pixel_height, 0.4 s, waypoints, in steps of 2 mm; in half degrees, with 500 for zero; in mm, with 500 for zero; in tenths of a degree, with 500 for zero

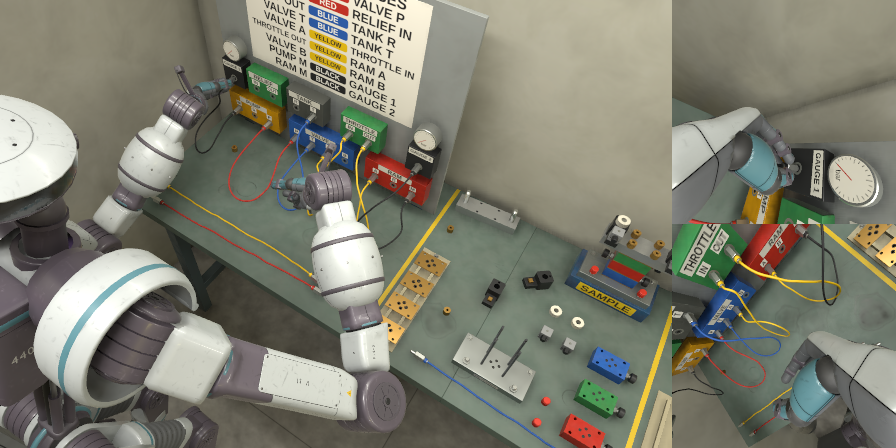R -119 1041 875, -81 35 47, 47 87 16, 16, tips 21 33 153, 23 83 155, 8 54 93. L -323 1046 1294, 67 19 72, 65 -61 -45, 7, tips 22 -43 153, 34 -68 155, 9 -73 154. Base. Camera 2067, 1 80 59, 100 -2 0

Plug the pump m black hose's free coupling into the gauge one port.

R282189513500500500501t500500500i500500500m500500500 L224084511500500500493t500494500i500504500m500497500 B500500500
